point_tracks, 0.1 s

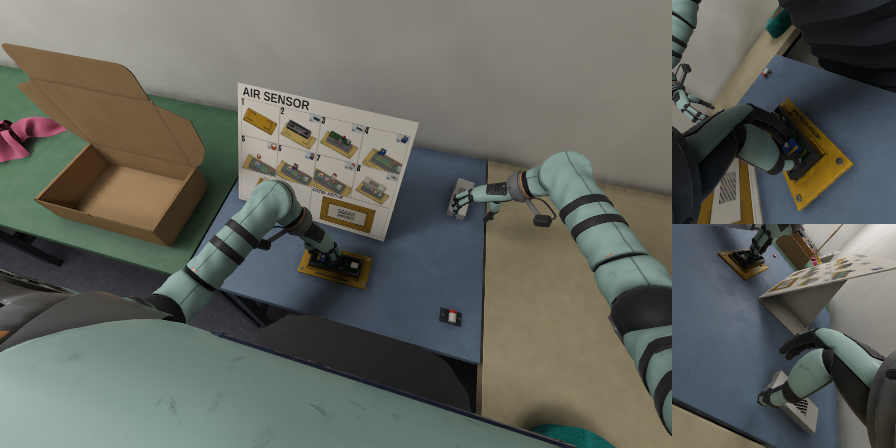R 331 -25 715, 0 50 86, -92 -33 20, 59, tips 13 4 105, 20 76 106, 5 76 105. L -33 78 704, 1 51 86, -95 -27 17, 25, tips 13 -22 104, 20 -60 105, 5 -59 105. Base. Head 16 59. Camera 682, 0 -51 -86
0: (493.5, 181.9, 0.612)
1: (487.4, 218.1, 0.707)
2: (454.4, 207.4, 0.723)
3: (0.013, 0.004, 0.105)
4: (0.020, 0.076, 0.106)
5: (0.005, 0.076, 0.105)
10: (318.5, 231.6, 0.601)
11: (312.6, 252.9, 0.708)
12: (330.2, 258.3, 0.700)
13: (0.013, -0.022, 0.104)
14: (0.020, -0.060, 0.105)
15: (0.005, -0.059, 0.105)
base: (0.000, 0.000, 0.000)
head: (0.279, 1.033)

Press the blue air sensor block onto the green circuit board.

0: (493.3, 181.9, 0.612)
1: (487.3, 218.0, 0.707)
2: (454.3, 207.4, 0.723)
3: (0.013, 0.003, 0.105)
10: (318.4, 230.9, 0.600)
11: (311.3, 252.0, 0.707)
12: (331.2, 258.1, 0.699)
13: (0.012, -0.016, 0.104)
14: (0.020, -0.059, 0.105)
15: (0.005, -0.060, 0.105)
head: (0.278, 1.032)
